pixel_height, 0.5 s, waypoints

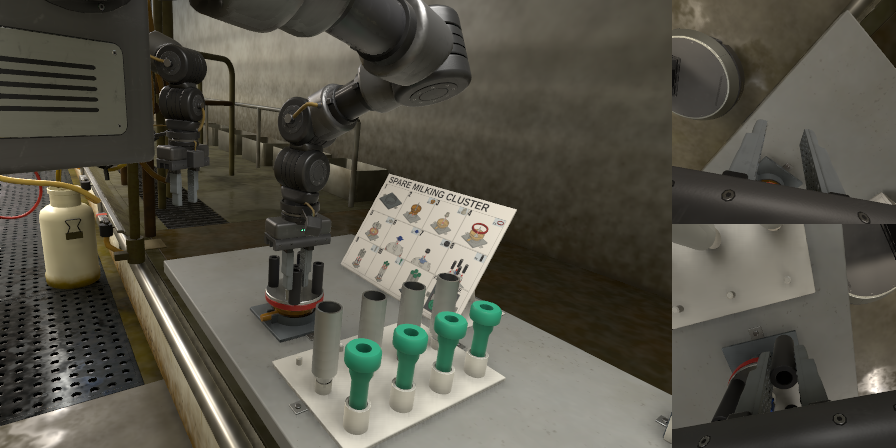R -50 330 723, -1 100 0, -84 -1 -54, 22. L -327 246 944, 0 100 0, 45 0 89, 35. Base. Camera 460, 2 29 96, 100 -7 0

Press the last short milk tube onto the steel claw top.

R289261142500500500487 L184198214500499499500 B500500500
